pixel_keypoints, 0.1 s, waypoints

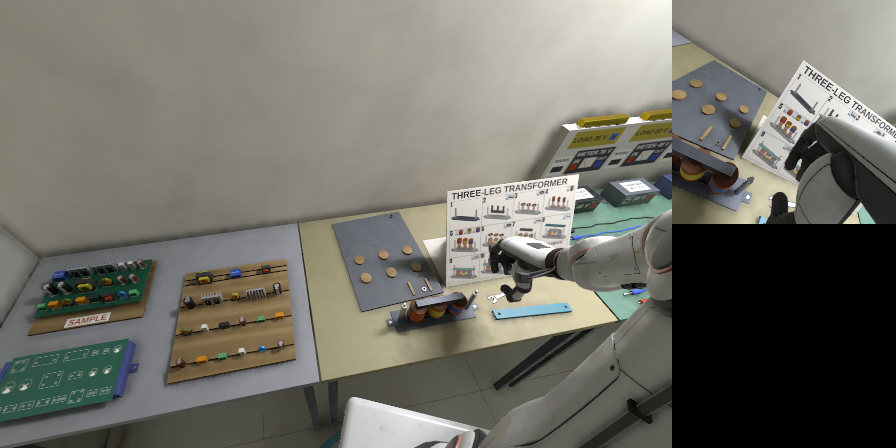R 435 154 810, -1 69 72, -6 -72 69, 22, tips 24 36 155, 24 97 156, 9 62 105, -14 57 94, -31 56 85. Base. Camera 859, 0 -68 -73

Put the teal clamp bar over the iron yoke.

R711554543693606530684583537t500500500i500500500m500500500r500500499l501500499 B500500500
